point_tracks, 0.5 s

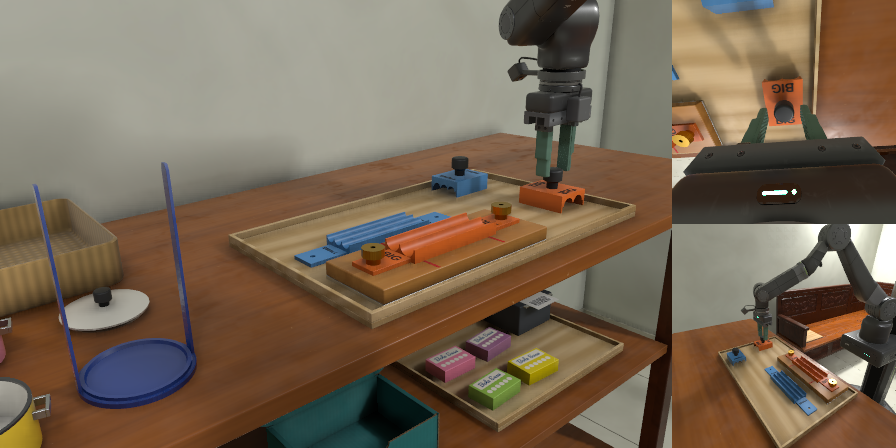R 353 -94 971, 4 94 33, 80 -23 56, 46. Camera 322, -4 -94 -33
0: (559.0, 89.7, 0.931)
1: (540.2, 168.5, 0.953)
2: (564.6, 161.4, 0.989)

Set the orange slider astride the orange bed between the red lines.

0: (559.0, 93.9, 0.933)
1: (548.7, 169.8, 0.968)
2: (556.1, 167.6, 0.979)
